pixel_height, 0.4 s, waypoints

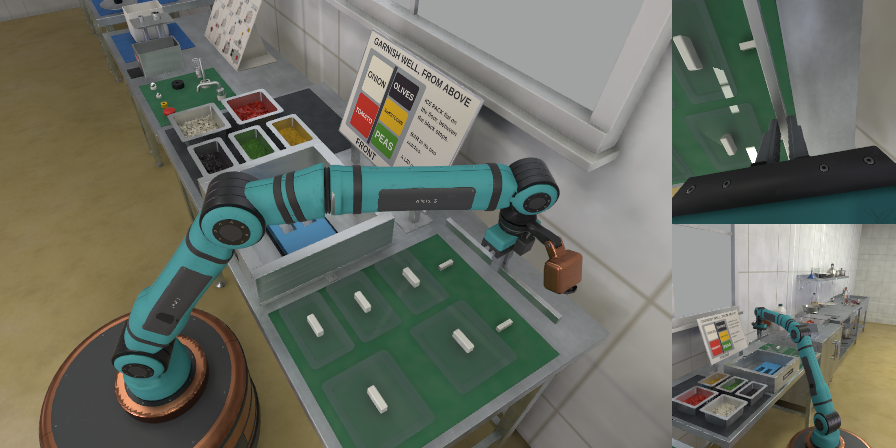R 356 775 634, 1 100 0, 85 -1 53, 12. Base. Camera 887, 0 72 70, 100 0 0

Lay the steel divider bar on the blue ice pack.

R472242146507479491488 B500500500
